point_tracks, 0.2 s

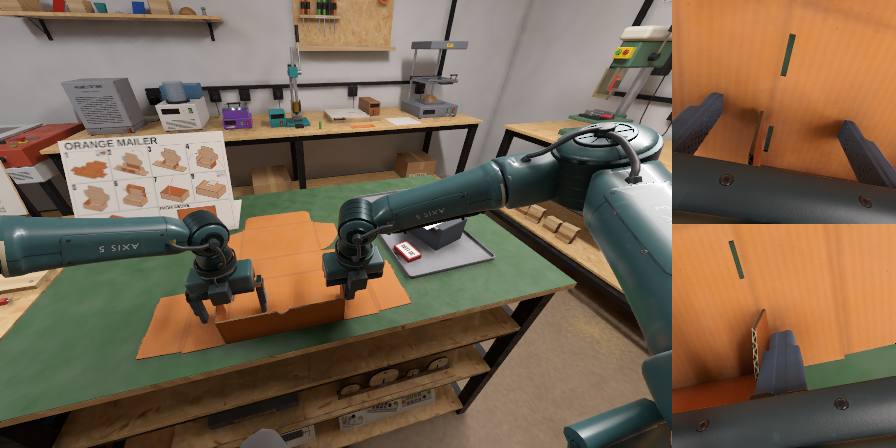R 29 150 547, -3 74 68, 98 -13 18, 0. L -215 184 534, 0 81 58, 97 -13 19, 109. Base. Camera 472, 0 -82 -57
0: (352.4, 256.5, 0.466)
1: (343.9, 292.9, 0.546)
2: (352.8, 291.3, 0.549)
10: (218.4, 269.8, 0.464)
11: (264.8, 303.9, 0.546)
12: (200.9, 315.8, 0.522)
base: (0.000, 0.000, 0.000)

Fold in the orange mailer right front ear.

0: (335.0, 249.9, 0.477)
1: (330.4, 291.8, 0.546)
2: (339.4, 290.1, 0.549)
10: (221.0, 275.7, 0.473)
11: (266.1, 308.8, 0.554)
12: (202.9, 320.6, 0.530)
